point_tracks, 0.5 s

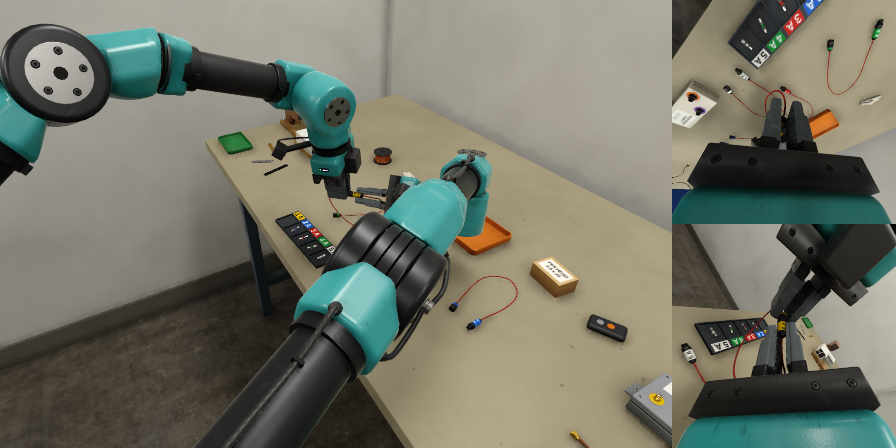R 55 -55 855, -93 -17 31, 15 -98 -9, 9. L 6 -68 853, 13 69 71, 33 -70 63, 11. Camera 600, -4 -81 -59
0: (424.1, 204.7, 0.818)
1: (361.8, 202.3, 0.857)
2: (364.1, 187.6, 0.854)
10: (329.5, 137.0, 0.768)
11: (340.3, 183.0, 0.863)
12: (335.3, 193.3, 0.843)

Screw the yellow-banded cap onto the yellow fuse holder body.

0: (423.1, 209.5, 0.815)
1: (360.1, 202.4, 0.843)
2: (363.1, 197.6, 0.859)
10: (329.5, 136.9, 0.768)
11: (339.5, 184.7, 0.859)
12: (336.2, 191.4, 0.847)
